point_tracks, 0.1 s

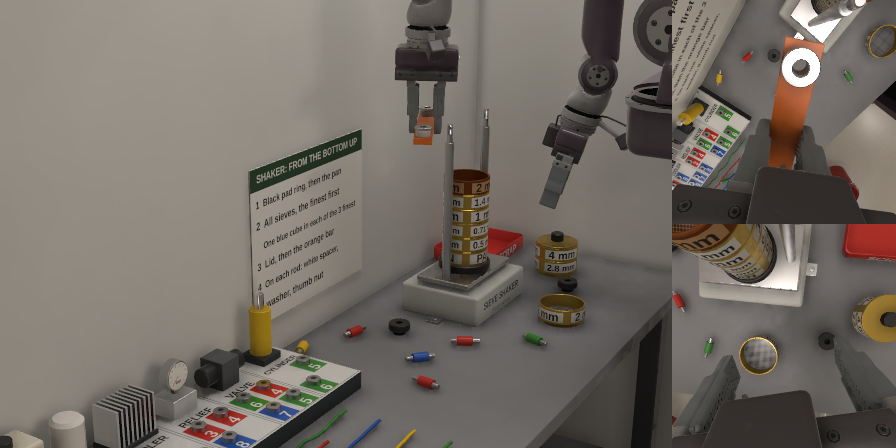R 380 -55 1961, -27 90 34, 29 -26 92, 94. L 140 -156 1750, 0 95 32, 99 4 -12, 27. Base. Camera 776, -1 -95 -32
0: (575.3, 128.0, 1.920)
1: (548.0, 199.7, 1.909)
2: (555.6, 184.1, 2.014)
10: (426.4, 46.8, 1.712)
11: (439.6, 123.9, 1.747)
12: (409.3, 123.0, 1.753)
base: (0.000, 0.000, 0.000)

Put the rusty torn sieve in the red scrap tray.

0: (563.8, 109.2, 1.885)
1: (555.6, 186.7, 1.869)
2: (540.4, 167.3, 1.976)
10: (426.3, 46.6, 1.711)
11: (436.9, 123.6, 1.747)
12: (411.8, 122.9, 1.752)
